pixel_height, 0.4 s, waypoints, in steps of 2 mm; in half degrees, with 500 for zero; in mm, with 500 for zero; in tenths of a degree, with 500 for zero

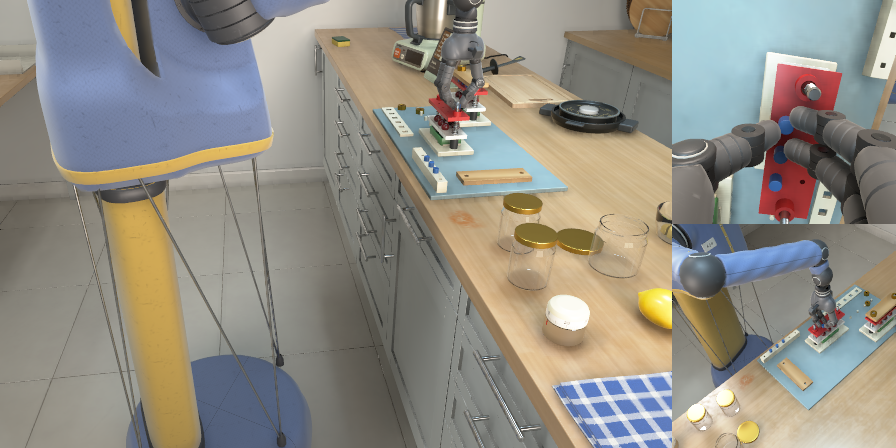R 325 454 1497, 1 100 -1, -97 1 -23, 4, tips 0 -14 176, 15 14 178, -15 11 177. Base. Camera 1518, 0 48 87, 100 0 0

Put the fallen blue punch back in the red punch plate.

R457100531500500500501t500499500i500501500m500500500 B500500500
